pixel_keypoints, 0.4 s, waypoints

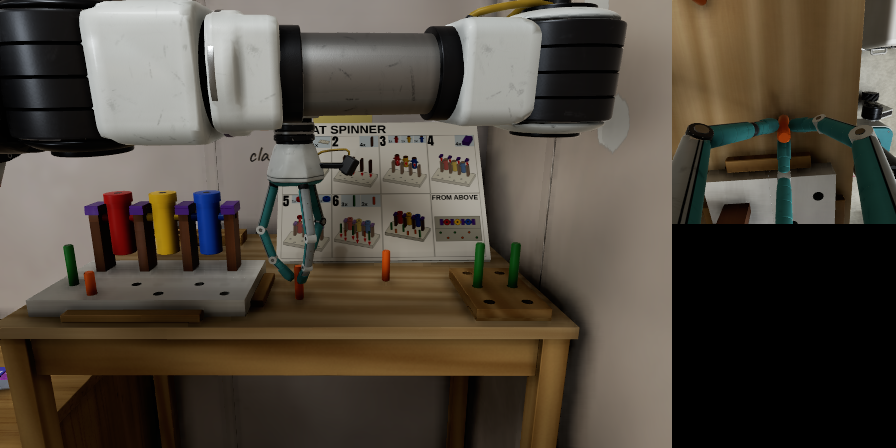R -59 78 701, 1 97 24, -58 20 -79, 12, tips 0 -13 199, 11 6 199, -10 6 199. Camera 287, -1 -97 -24

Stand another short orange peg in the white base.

R459461500466570493458575507t500508496i488493494m511494495
